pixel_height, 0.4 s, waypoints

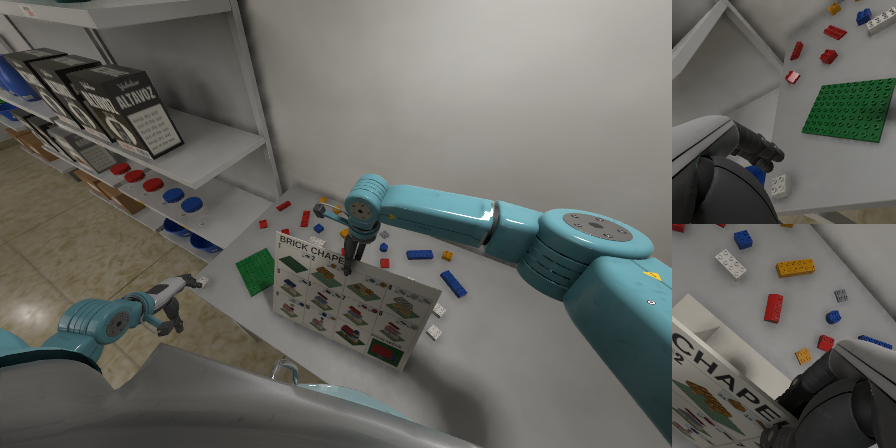R 31 491 283, -25 82 -52, 35 57 74, 0, tips 16 39 124, 21 51 125, 6 52 125. L -393 591 232, 0 100 -1, 4 -1 -100, 96, tips 15 12 123, 21 -106 124, 4 -106 125. Base. Head 14 49. Camera 743, 0 75 66, 100 0 0

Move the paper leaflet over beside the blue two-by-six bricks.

R354260296497502501500t504533483i498477488m499489494 L187304152 B500500500 E500500
